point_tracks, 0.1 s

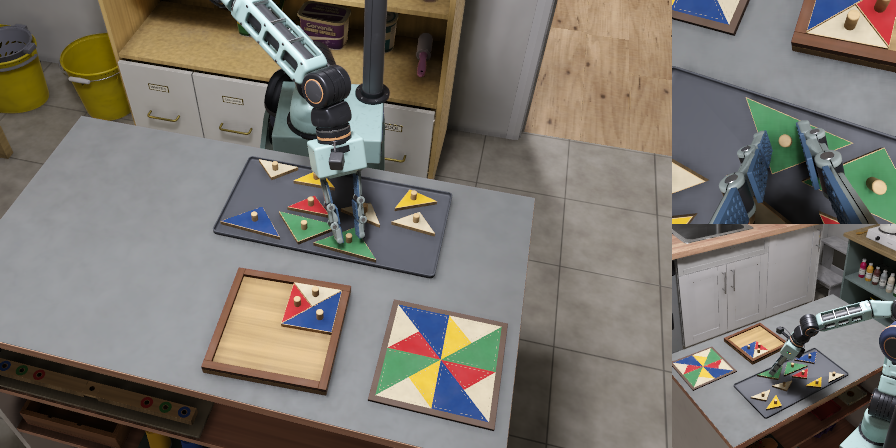R 24 9 1360, 15 91 39, -95 24 -20, 30. Camera 1074, -1 -66 -75
0: (338.5, 169.7, 1.313)
1: (359.6, 224.6, 1.365)
2: (335.1, 230.8, 1.355)

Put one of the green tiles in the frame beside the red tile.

0: (338.5, 172.4, 1.318)
1: (352.3, 228.8, 1.367)
2: (342.4, 231.3, 1.363)
